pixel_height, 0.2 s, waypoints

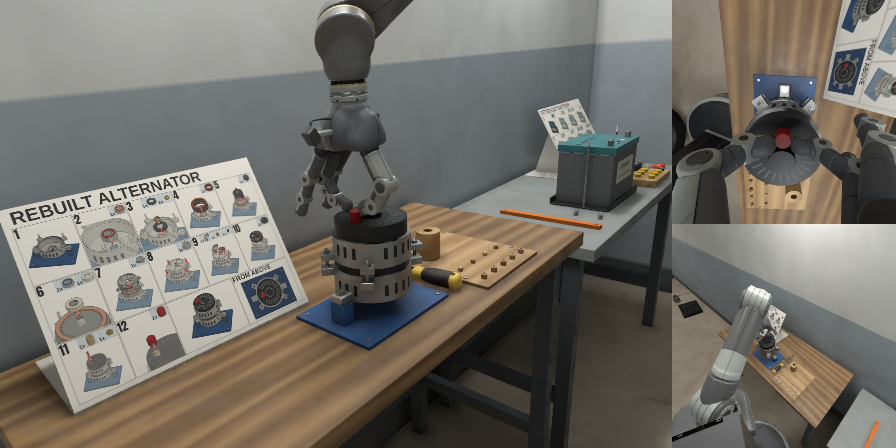R 15 246 807, 0 100 0, -72 0 69, 17, tips 0 -22 158, 30 99 175, 0 18 160, -30 94 176. Base. Camera 433, -2 31 95, 100 7 0

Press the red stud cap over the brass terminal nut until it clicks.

R355209188500500500520t500487500i500514491m500514500r500518491 B500500500
